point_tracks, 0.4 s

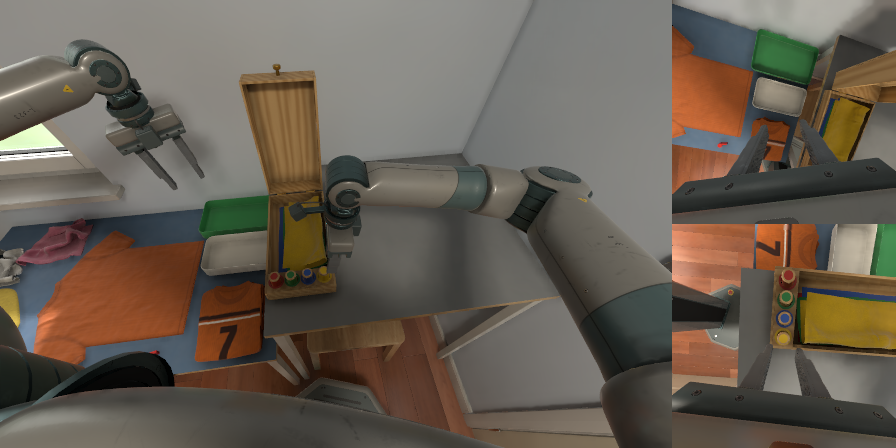R -11 88 629, -11 61 78, -7 -79 61, 42. L -378 -116 638, 9 57 82, 86 -46 23, 58. Base. Head 10 52. Camera 676, 0 -61 -79
0: (336.0, 230.1, 0.535)
1: (331.1, 269.8, 0.610)
2: (329.7, 248.0, 0.648)
10: (153.0, 136.7, 0.540)
11: (200.3, 170.6, 0.647)
12: (169.6, 183.6, 0.629)
base: (0.000, 0.000, 0.000)
head: (0.174, 0.907)

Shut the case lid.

0: (346.6, 222.6, 0.523)
1: (338.8, 263.7, 0.599)
2: (338.9, 241.9, 0.637)
10: (140.2, 109.4, 0.525)
11: (195.7, 147.8, 0.622)
12: (167.6, 165.3, 0.604)
base: (0.000, 0.000, 0.001)
head: (0.172, 0.907)
